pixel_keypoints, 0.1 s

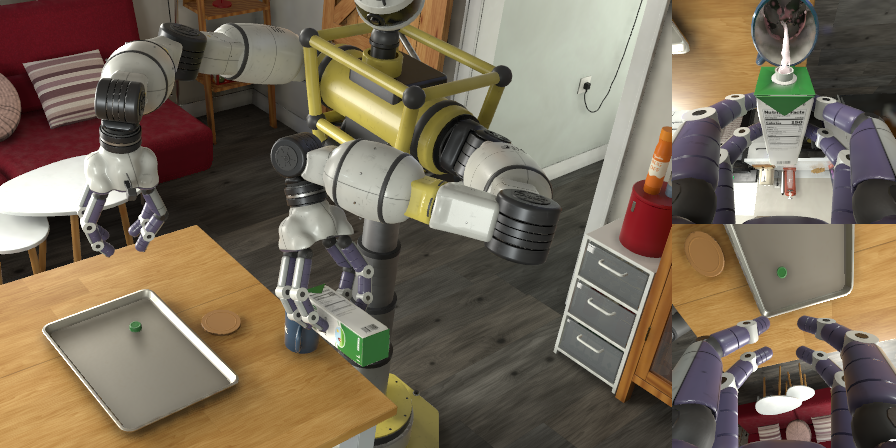R -472 29 1954, -13 82 56, -91 13 -39, 44, tips 30 -35 235, 29 35 234, -29 34 235, -29 -34 234. L -8 186 1839, 21 97 14, 82 -25 52, 61, tips 29 43 234, 29 -44 234, -29 -44 234, -29 43 234. Camera 2185, 8 -85 -53

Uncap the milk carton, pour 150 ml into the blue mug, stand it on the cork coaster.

R286450500300516499274521500t500499500i500500501m500500500r500500500 L483548500508623498482638502t500478494i500530492m500530491r500469491
